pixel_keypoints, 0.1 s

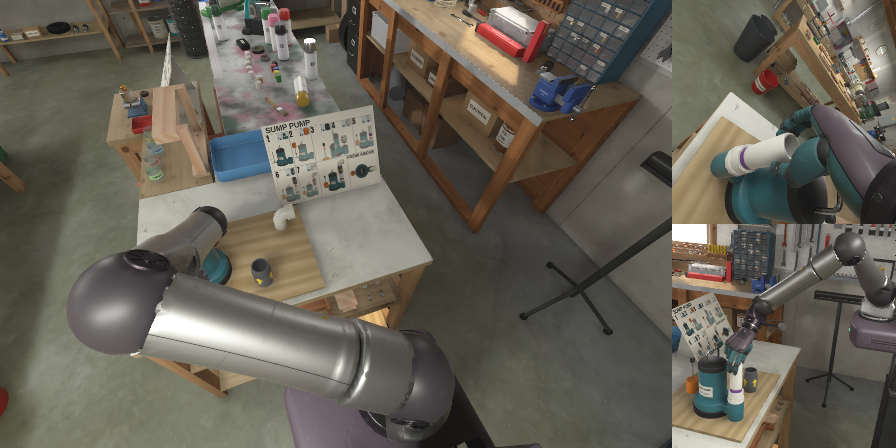R -405 124 794, -16 45 88, -96 14 -25, 33, tips 13 22 124, 24 70 125, 5 70 125, -10 43 56, -22 41 51. Base. Camera 1765, 0 -61 -79

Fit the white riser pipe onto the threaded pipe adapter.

R327547506351570503336574508t507544480i497478493m500478491r500500500l500500500 B500500500
